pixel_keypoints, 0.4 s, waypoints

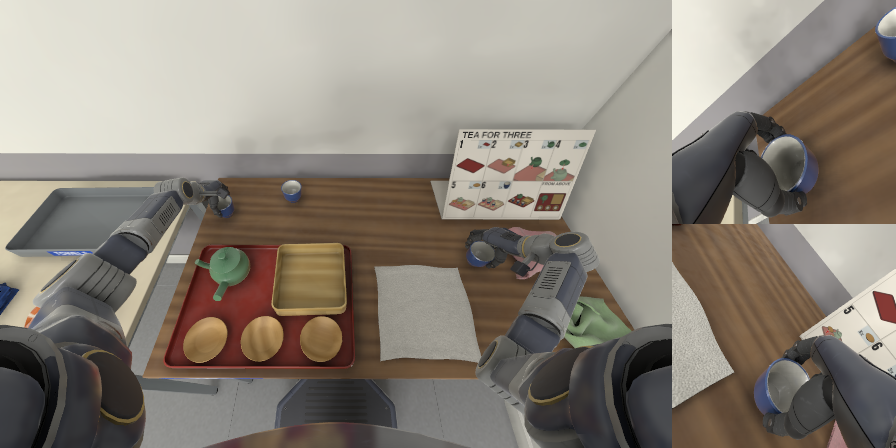R 436 93 764, -3 54 84, -48 -75 46, 62, tips 14 11 125, 24 87 125, 6 89 125, -10 42 56, -22 42 51. L -395 -67 877, 0 53 85, 0 85 -53, 63, tips 15 -7 124, 24 -85 125, 6 -85 125, -10 -42 56, -22 -42 51. Base. Head 0 54. Camera 731, 0 -58 -82

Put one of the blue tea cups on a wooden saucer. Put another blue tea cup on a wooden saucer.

R668511486653555492637528483t501515499i500492500m500493499r500500500l501499500 L370431488382478493387455485t501484499i499508500m500507499r500500500l501501501 B500500500
